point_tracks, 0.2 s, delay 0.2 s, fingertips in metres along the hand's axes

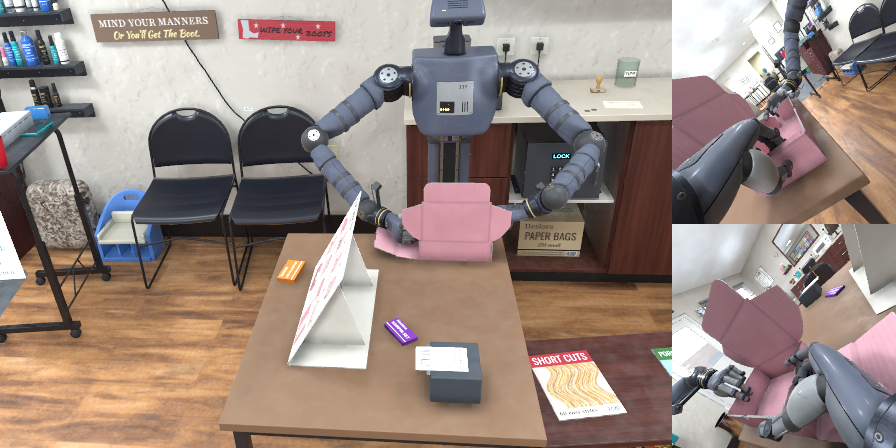R 284 9 1894, 99 8 -12, -14 49 -86, 64, tips 18 -9 123, 14 95 126, 6 44 74, -10 40 66, -21 39 60. L 474 33 1864, -31 79 52, 93 36 2, 4, tips 16 -42 119, 23 -61 123, 6 -61 122, -10 -40 61, -21 -40 55. Base. Camera 1828, -6 -87 -49
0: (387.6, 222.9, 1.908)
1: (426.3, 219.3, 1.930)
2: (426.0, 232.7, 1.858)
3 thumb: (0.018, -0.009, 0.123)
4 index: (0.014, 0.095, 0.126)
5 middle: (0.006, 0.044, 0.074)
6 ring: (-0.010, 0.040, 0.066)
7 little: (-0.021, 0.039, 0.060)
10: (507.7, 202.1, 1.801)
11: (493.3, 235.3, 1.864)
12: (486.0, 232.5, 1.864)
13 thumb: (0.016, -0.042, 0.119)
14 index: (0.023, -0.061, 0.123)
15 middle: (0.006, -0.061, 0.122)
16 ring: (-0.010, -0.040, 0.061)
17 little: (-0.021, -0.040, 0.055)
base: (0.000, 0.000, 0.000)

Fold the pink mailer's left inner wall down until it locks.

0: (387.4, 224.0, 1.909)
1: (426.1, 220.1, 1.931)
2: (425.8, 234.2, 1.859)
3 thumb: (0.016, -0.011, 0.123)
4 index: (0.013, 0.096, 0.125)
5 middle: (0.006, 0.044, 0.073)
7 little: (-0.021, 0.039, 0.059)
10: (503.1, 205.3, 1.808)
11: (494.6, 239.6, 1.871)
12: (483.8, 236.5, 1.872)
13 thumb: (0.014, -0.032, 0.123)
14 index: (0.024, -0.064, 0.125)
15 middle: (0.006, -0.062, 0.123)
16 ring: (-0.010, -0.041, 0.058)
17 little: (-0.021, -0.041, 0.053)
